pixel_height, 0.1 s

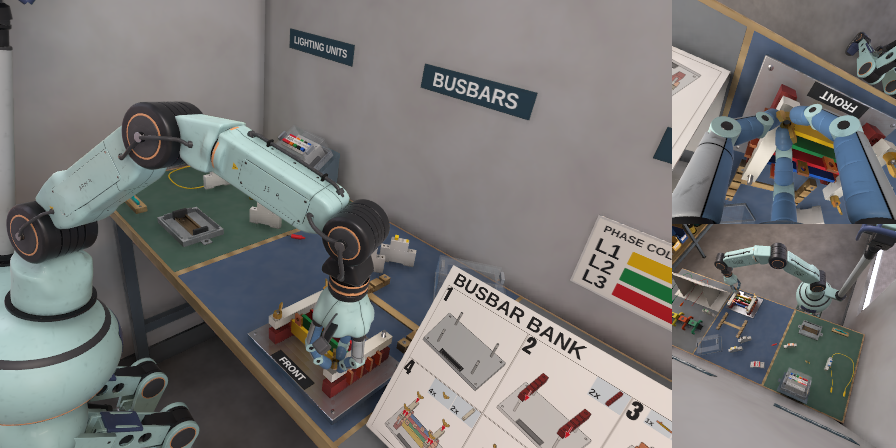R 55 565 536, -1 100 1, -62 -2 79, 10, tips 0 -11 146, 13 8 147, -11 6 146. Base. Camera 654, 5 50 87, 100 -9 0

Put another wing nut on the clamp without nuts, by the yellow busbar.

R335360088499544501490t500510495i485493492m513494493 B500500500
